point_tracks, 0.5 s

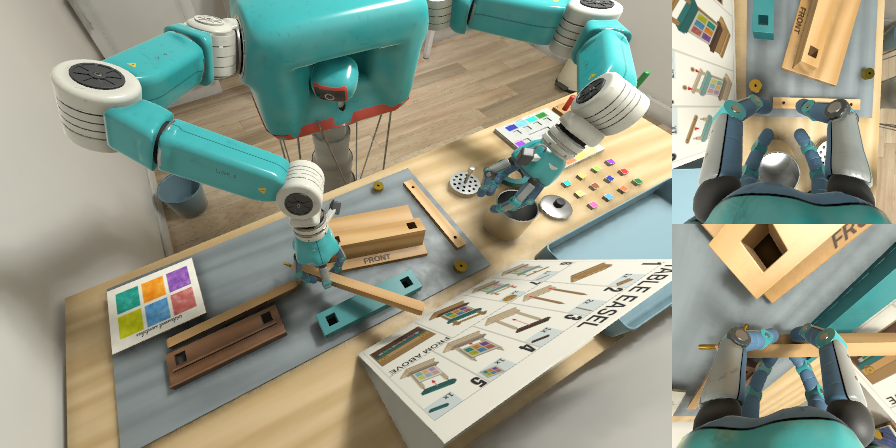R -26 101 621, 12 72 69, 33 62 -71, 21, tips 0 -18 122, 18 0 123, 0 17 123, -18 0 122. L 304 -48 604, -47 60 64, -86 -48 -17, 39, tips 0 26 123, 26 0 123, 0 -26 123, -26 0 123. Base. Camera 646, -2 -55 -83
0: (311.2, 231.7, 0.539)
1: (318.7, 266.5, 0.636)
2: (324.9, 282.0, 0.607)
3: (0.000, -0.018, 0.122)
4: (0.018, 0.000, 0.123)
5: (0.000, 0.017, 0.123)
6: (-0.018, 0.000, 0.122)
10: (549.8, 151.1, 0.527)
11: (481.1, 190.3, 0.599)
12: (504.8, 205.5, 0.609)
13: (0.000, 0.026, 0.123)
14: (0.026, 0.000, 0.123)
15: (0.000, -0.026, 0.123)
16: (-0.026, 0.000, 0.123)
base: (0.000, 0.000, 0.000)

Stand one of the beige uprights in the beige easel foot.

0: (308.6, 186.9, 0.486)
1: (327.7, 240.1, 0.566)
2: (337.2, 245.4, 0.546)
3: (0.000, 0.007, 0.106)
4: (-0.016, 0.000, 0.098)
5: (0.000, -0.019, 0.096)
6: (0.015, 0.000, 0.098)
10: (549.9, 150.9, 0.527)
11: (481.2, 190.1, 0.599)
12: (504.9, 205.4, 0.609)
15: (0.000, -0.027, 0.123)
